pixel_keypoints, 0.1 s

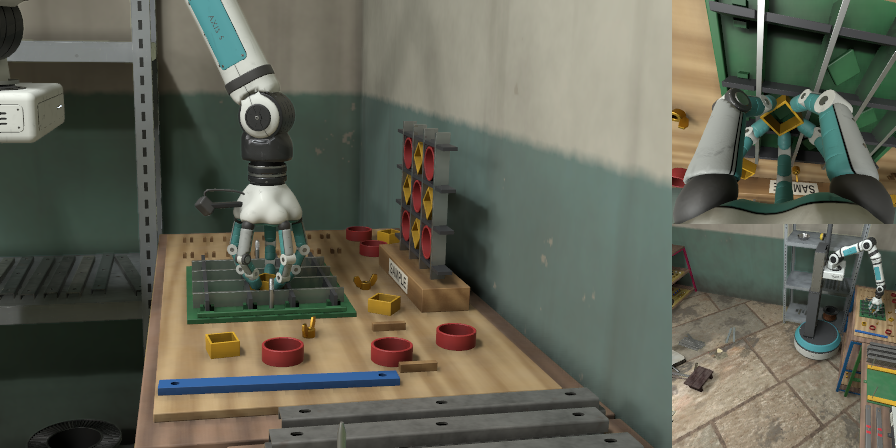R -106 82 1311, -1 98 21, 58 -17 80, 38, tips 0 -28 147, 25 -9 146, 15 21 146, -15 22 146, -25 -9 146. Base. Camera 414, 1 -98 -21

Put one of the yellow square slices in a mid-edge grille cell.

R431463500419581499444569502t500499500i501500500m501500500r500501500l499500500 B500500500
